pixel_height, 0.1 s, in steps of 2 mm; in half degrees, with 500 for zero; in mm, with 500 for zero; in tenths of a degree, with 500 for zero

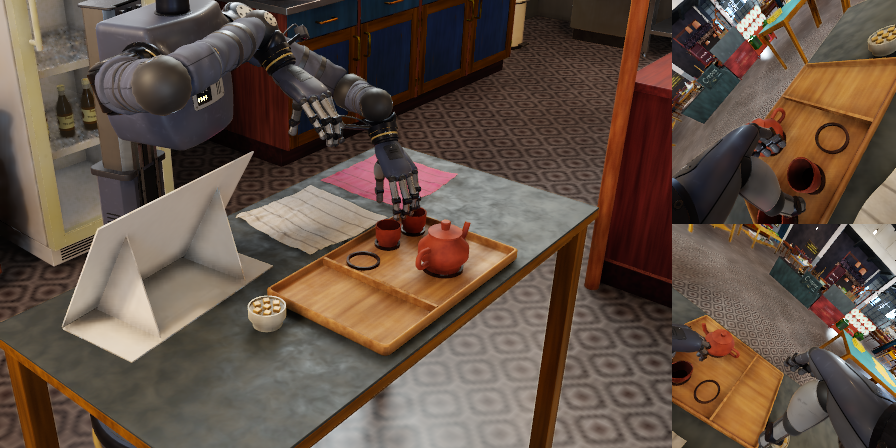R -38 586 1498, 7 100 -5, 79 -9 -61, 96, tips 15 -10 124, 21 103 125, 4 103 125, -12 104 122, -28 102 103. L 119 805 1629, 0 100 0, -41 0 91, 76, tips 15 -1 124, 21 -92 125, 4 -92 125, -13 -92 121, -28 -93 107. Base. Camera 1710, 0 46 89, 100 0 0

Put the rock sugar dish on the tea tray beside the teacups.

R308155543501519501500t500500500i500500500m500500500r500500500 L388204453500500500501t500500500i500499500m500500500r500499501l500500500 B500500500
